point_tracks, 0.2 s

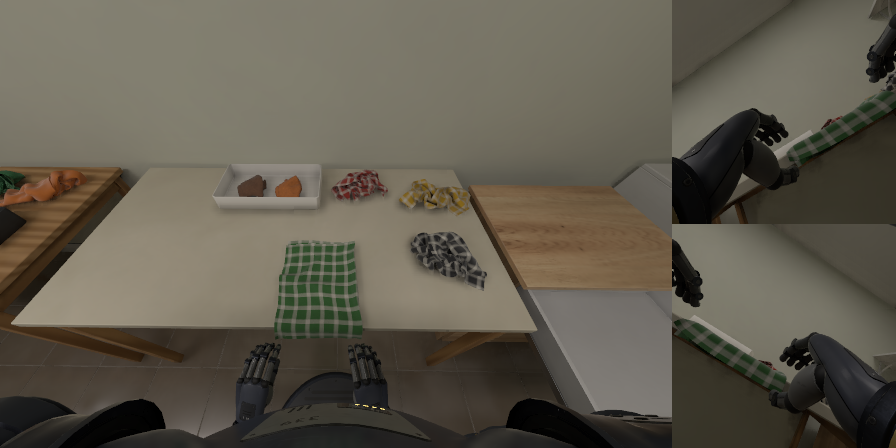R 47 348 584, -19 -46 87, -8 -87 -48, 48, tips 14 15 124, 21 78 125, 4 79 125, -13 79 122, -27 81 109. L -157 346 584, 19 -46 87, -8 87 48, 48, tips 15 -15 124, 21 -78 125, 4 -79 125, -12 -79 122, -27 -81 109. Base. Head 0 50. Camera 1473, 0 -64 -77
0: (367.4, 411.4, 0.479)
1: (353.4, 364.2, 0.600)
2: (352.3, 348.7, 0.567)
3: (0.014, 0.015, 0.124)
4: (0.021, 0.078, 0.125)
5: (0.004, 0.079, 0.125)
6: (-0.013, 0.079, 0.122)
7: (-0.027, 0.081, 0.109)
10: (251.1, 410.2, 0.480)
11: (275.6, 363.3, 0.601)
12: (274.2, 347.8, 0.568)
13: (0.015, -0.015, 0.124)
14: (0.021, -0.078, 0.125)
15: (0.004, -0.079, 0.125)
16: (-0.012, -0.079, 0.122)
17: (-0.027, -0.081, 0.109)
base: (0.000, 0.000, 0.000)
head: (-0.001, 0.875)

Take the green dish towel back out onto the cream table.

0: (368.5, 410.8, 0.488)
1: (354.0, 362.7, 0.609)
2: (353.6, 347.7, 0.569)
3: (0.015, 0.011, 0.124)
4: (0.021, 0.082, 0.125)
5: (0.004, 0.082, 0.125)
6: (-0.013, 0.083, 0.122)
7: (-0.027, 0.084, 0.109)
10: (251.8, 410.3, 0.489)
11: (276.2, 362.3, 0.609)
12: (273.8, 347.3, 0.569)
13: (0.015, -0.011, 0.124)
14: (0.021, -0.082, 0.125)
15: (0.004, -0.083, 0.125)
16: (-0.012, -0.083, 0.122)
17: (-0.027, -0.085, 0.109)
